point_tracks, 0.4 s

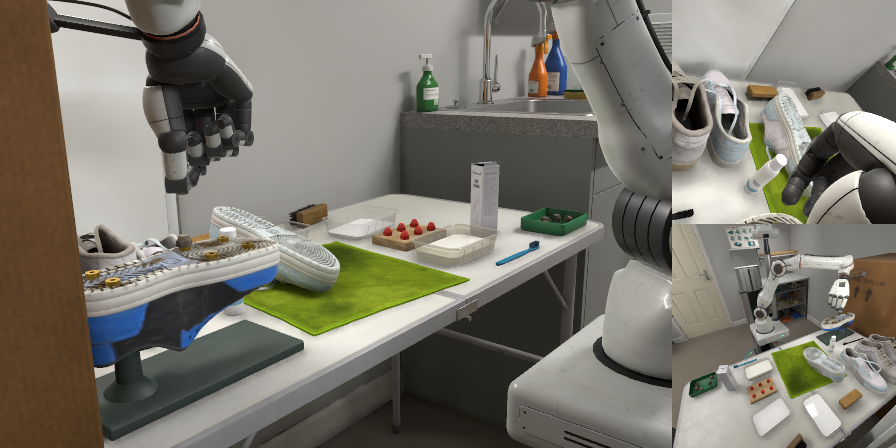R -176 -39 796, 4 96 28, 4 -29 96, 8, tips 25 45 155, 25 88 156, 9 61 105, -14 57 94, -31 55 85. Base. Camera 1072, -3 -97 -24
0: (179.3, 90.1, 0.762)
1: (186.5, 193.5, 0.782)
2: (192.4, 187.9, 0.810)
3: (0.025, 0.045, 0.155)
4: (0.025, 0.088, 0.156)
5: (0.009, 0.061, 0.105)
6: (-0.014, 0.057, 0.094)
7: (-0.031, 0.055, 0.085)
base: (0.000, 0.000, 0.000)

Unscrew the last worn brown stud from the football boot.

0: (179.0, 114.9, 0.761)
1: (185.8, 217.9, 0.781)
2: (191.8, 211.5, 0.809)
5: (0.009, 0.062, 0.105)
7: (-0.030, 0.055, 0.084)
